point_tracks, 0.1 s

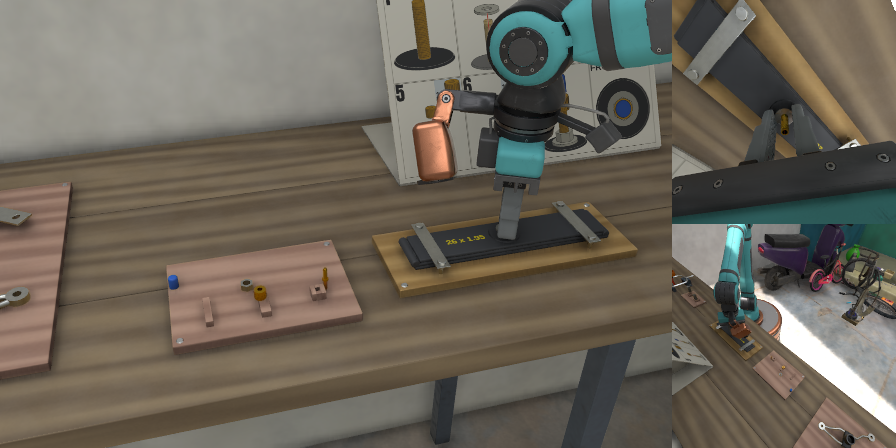R 205 -3 816, 1 82 57, -24 55 -80, 20. Camera 504, -1 -82 -57
0: (521.9, 129.8, 0.748)
1: (507.9, 211.7, 0.831)
2: (506.4, 229.9, 0.800)

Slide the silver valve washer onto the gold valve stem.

0: (521.5, 133.7, 0.750)
1: (507.3, 216.5, 0.831)
2: (506.1, 231.4, 0.805)
